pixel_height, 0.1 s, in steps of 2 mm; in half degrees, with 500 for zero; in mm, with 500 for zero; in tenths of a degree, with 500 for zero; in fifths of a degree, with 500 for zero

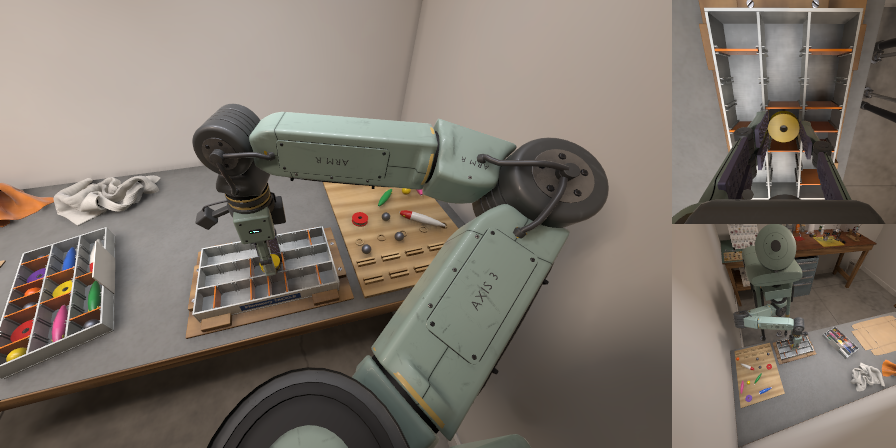R -132 402 297, 0 100 0, 24 0 -97, 38. Base. Head -14 46. Camera 1262, 0 72 69, 100 0 0

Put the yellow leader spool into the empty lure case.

R265257430500500500495 B500500500 E500500
